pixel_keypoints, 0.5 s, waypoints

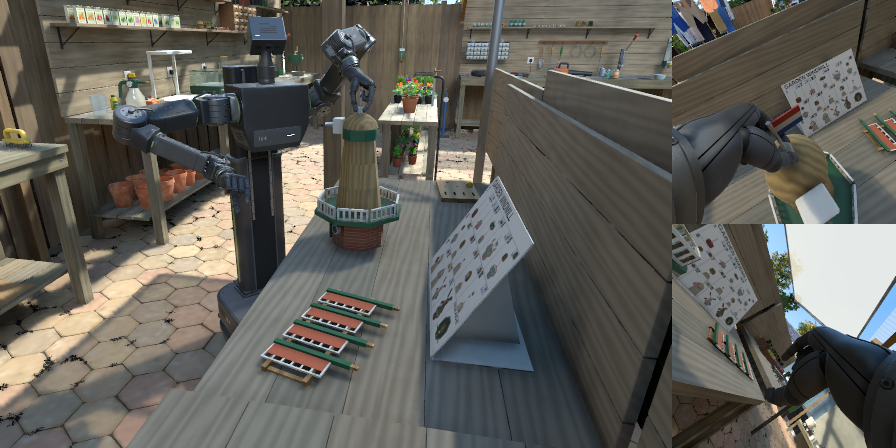R -256 -54 1224, 21 88 -42, 57 -46 -68, 28, tips 12 11 104, 13 68 105, 5 36 62, -8 34 55, -18 33 50. L 69 -323 1258, -13 99 1, -96 -13 26, 6, tips 13 -27 105, 13 -52 105, 5 -38 54, -9 -36 49, -18 -34 45. Base. Camera 582, 0 -93 -38

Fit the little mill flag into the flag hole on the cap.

R400414500403474498409463502t499500500i500501500m500500500r500500500l500500500 L529262500517326501529327499t500503500i500497500m500500500r500500500l500500499 B500500500
